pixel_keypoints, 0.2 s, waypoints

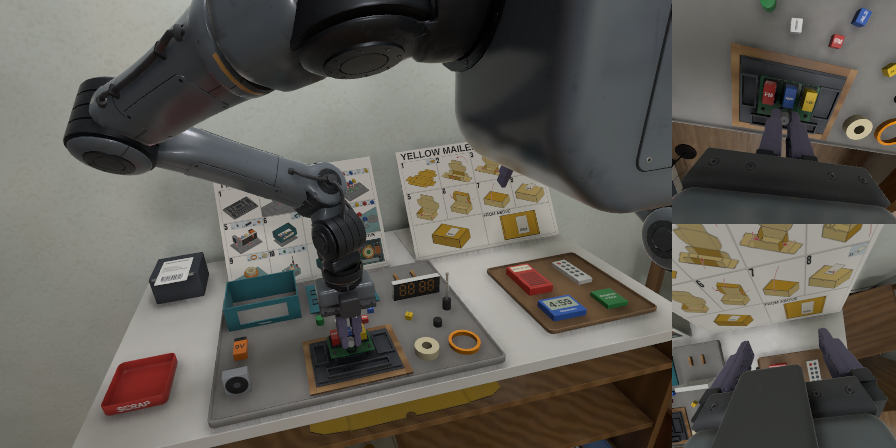R 453 -114 950, 1 65 76, 98 -17 13, 94. L 26 205 709, 10 90 42, 98 -17 13, 13. Base. Camera 557, -10 -90 -42

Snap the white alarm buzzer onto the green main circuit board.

R703369500 L508588504519669503508672505 B500500500
